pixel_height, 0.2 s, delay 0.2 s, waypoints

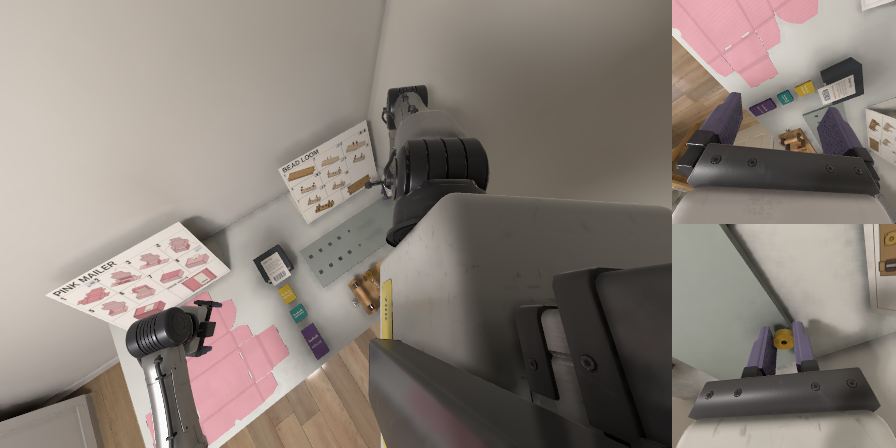R 238 936 513, 0 100 0, -26 0 97, 24. L -337 648 -37, 0 100 0, 7 0 100, 94. Base. Head -86 69. Camera 976, 0 93 36, 100 0 0

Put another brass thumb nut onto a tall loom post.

R392200089500459500476 L207325328 B500500500
